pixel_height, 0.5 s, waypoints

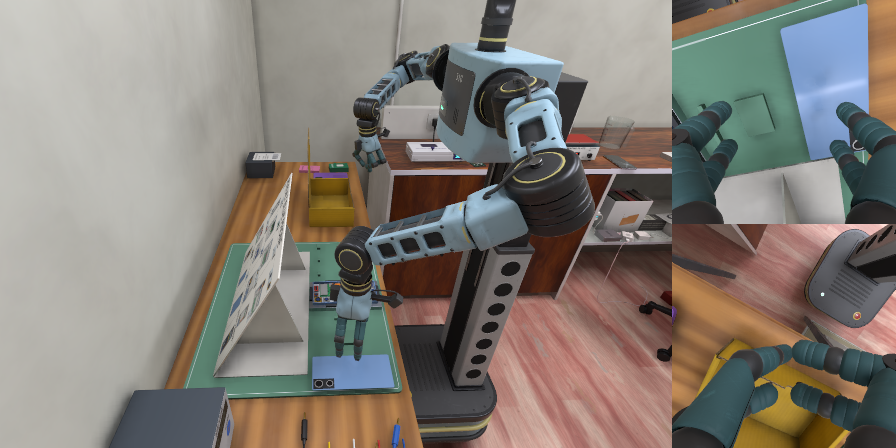R 131 535 1211, 12 99 8, 55 0 -84, 0, tips 1 0 133, 19 13 106, -19 13 105, -19 -12 105. L 46 606 521, 0 100 1, -21 1 -98, 84, tips 19 50 131, 19 -50 131, -19 -50 131, -19 50 132. Base. Camera 676, 1 54 84, 100 -2 0

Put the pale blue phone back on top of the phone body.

R369168141499500501500t500500500i500500500m500501500r500501500 L353363041499469500501t500500500i500500500m500500500r500500500 B500500500
